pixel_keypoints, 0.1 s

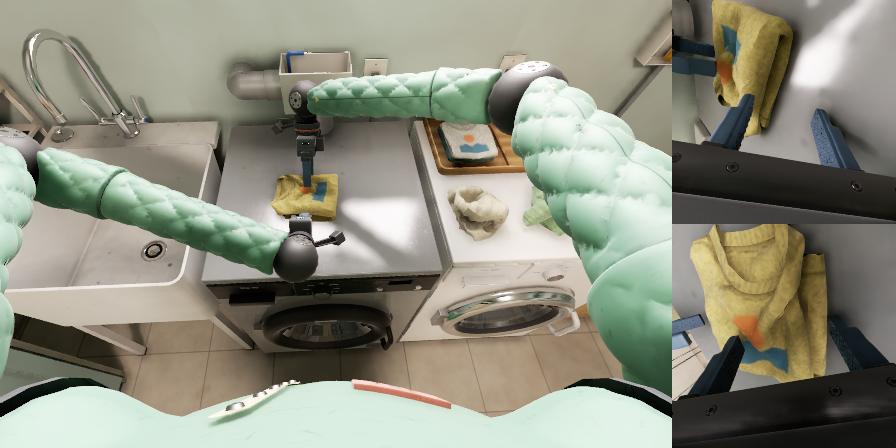R -78 -134 908, 0 90 44, 0 -44 90, 88. L -78 14 810, 0 -26 97, 0 97 26, 60. Base. Head 0 56. Camera 722, 0 -55 -83

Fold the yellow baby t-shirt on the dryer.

R470369496470441497473425490 L464533499469531500468486497
